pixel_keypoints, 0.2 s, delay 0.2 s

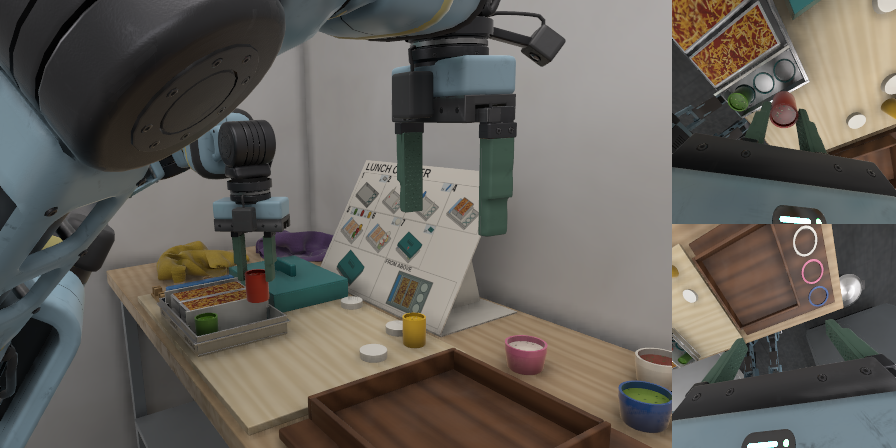R 96 -14 472, 3 98 20, 39 17 -90, 110. L -129 79 888, 4 98 21, 98 0 -20, 36. Base. Camera 380, -3 -98 -20

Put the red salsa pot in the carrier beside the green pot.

R610260500 L393502523413609523384606522 B500500500
